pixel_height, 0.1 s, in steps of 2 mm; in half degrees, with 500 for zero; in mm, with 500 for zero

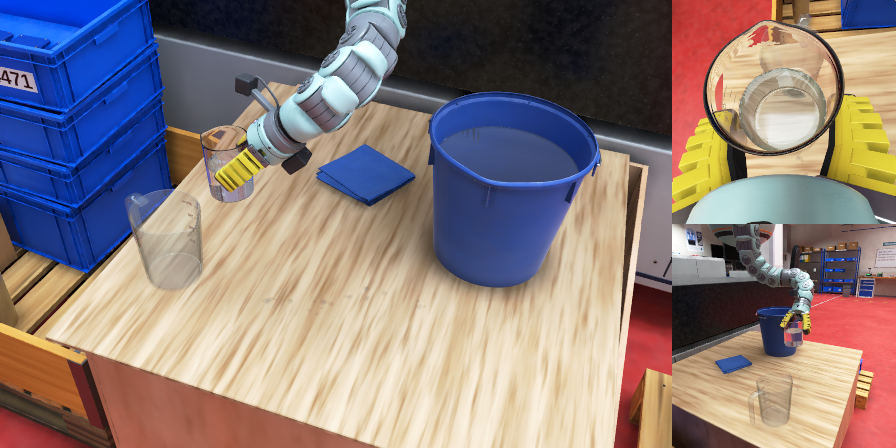R -134 611 846, -70 69 19, 27 1 96, 60. Camera 1444, 2 65 76, 100 -2 0

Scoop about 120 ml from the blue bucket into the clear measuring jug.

R209167412492504490490
